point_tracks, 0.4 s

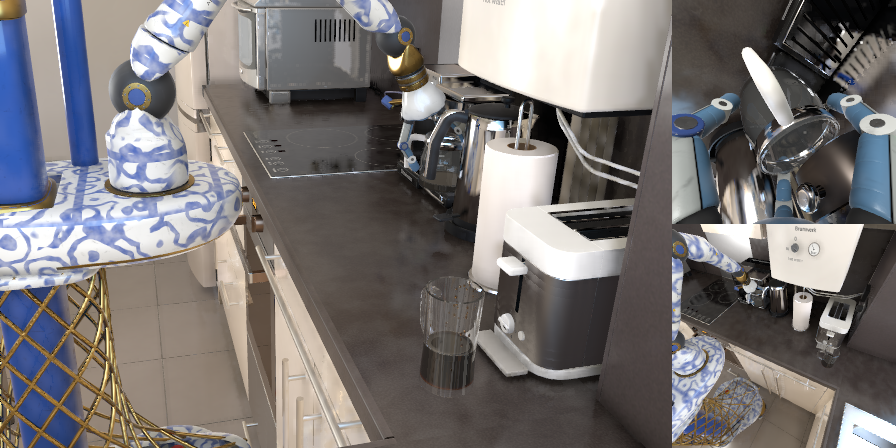R 213 -150 1397, 41 79 46, 87 -49 6, 109, tips 0 -62 147, 54 31 147, -54 31 147. Camera 495, 2 -93 -38
0: (419.4, 96.8, 1.342)
1: (412.8, 164.0, 1.392)
2: (467.6, 133.6, 1.401)
3: (0.000, -0.062, 0.147)
4: (0.054, 0.031, 0.147)
5: (-0.054, 0.031, 0.147)

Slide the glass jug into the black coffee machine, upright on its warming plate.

0: (406.8, 103.2, 1.340)
1: (409.9, 170.0, 1.395)
2: (462.6, 129.7, 1.395)
3: (0.000, -0.065, 0.147)
4: (0.056, 0.032, 0.147)
5: (-0.056, 0.033, 0.147)
